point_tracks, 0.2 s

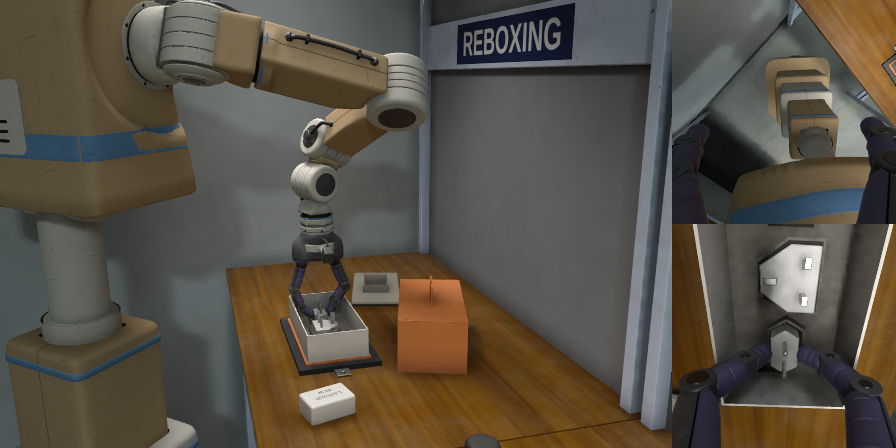R -30 155 1139, 3 97 24, -97 8 -21, 20, tips 0 -18 146, 0 18 146. L -400 -254 1238, 2 97 23, 88 9 -47, 126, tips 0 75 146, 0 -74 147. Base. Camera 459, -2 -97 -24
0: (316.5, 244.8, 1.110)
1: (329.6, 306.7, 1.143)
2: (308.0, 309.0, 1.134)
3: (0.000, -0.018, 0.146)
4: (0.000, 0.018, 0.146)
10: (128.1, 32.4, 1.209)
11: (161.5, 95.1, 1.203)
12: (108.3, 95.4, 1.272)
13: (0.000, 0.075, 0.146)
14: (0.000, -0.074, 0.147)
base: (0.000, 0.000, 0.000)

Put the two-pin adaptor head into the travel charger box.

0: (316.6, 245.1, 1.110)
1: (331.2, 306.8, 1.143)
2: (306.5, 309.5, 1.134)
3: (0.000, -0.022, 0.146)
4: (0.000, 0.022, 0.146)
10: (128.1, 32.4, 1.209)
11: (161.5, 95.1, 1.203)
12: (108.4, 95.4, 1.272)
